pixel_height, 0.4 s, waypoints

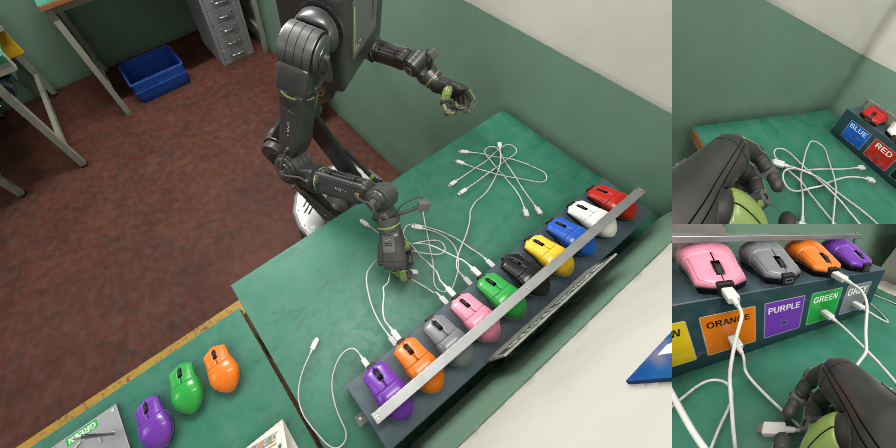R 157 837 317, 48 87 -11, -24 1 -97, 5, tips 17 33 106, 18 61 107, 7 44 68, -10 40 61, -21 40 55. L 354 759 798, 16 47 -87, -98 0 -18, 10, tips 17 -29 106, 17 -65 108, 6 -43 74, -10 -40 66, -21 -39 59. Base. Camera 855, -5 87 48, 100 5 0

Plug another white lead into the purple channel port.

R406261036500493500505t500497500i499504500m499500506r500500503l500500503 L460115096500500500501t500501500i500500500m500500500r500500500l501500499 B500500500
